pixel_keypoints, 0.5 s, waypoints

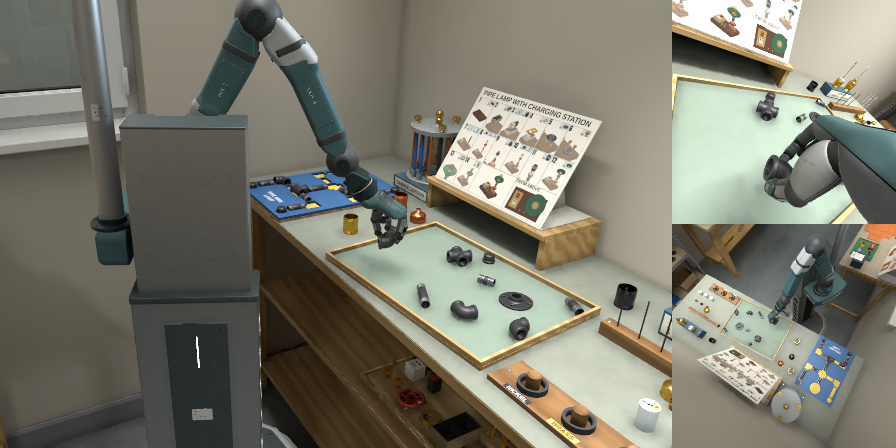R 129 34 1519, 0 82 58, 97 15 -21, 12, tips 15 28 124, 15 66 125, 7 45 63. Base. Camera 743, 3 -91 -41

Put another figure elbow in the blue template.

R554457500547518499555520501t501518495i503483495m500500500 B500500533
